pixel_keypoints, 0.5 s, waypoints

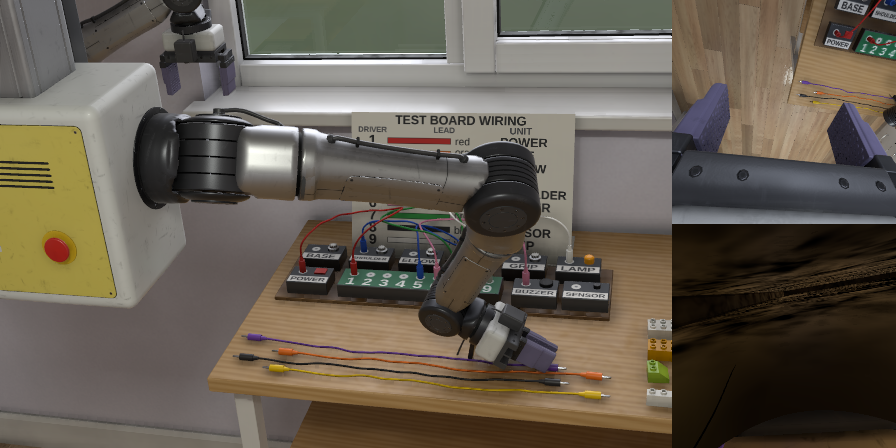R 330 209 1630, 89 45 -9, 31 -45 84, 10. L -236 -242 1809, 9 89 45, 96 4 -28, 94. Base. Camera 974, -9 -89 -45

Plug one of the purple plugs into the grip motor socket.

R650494475695589490699580483 L354193500 B500500500
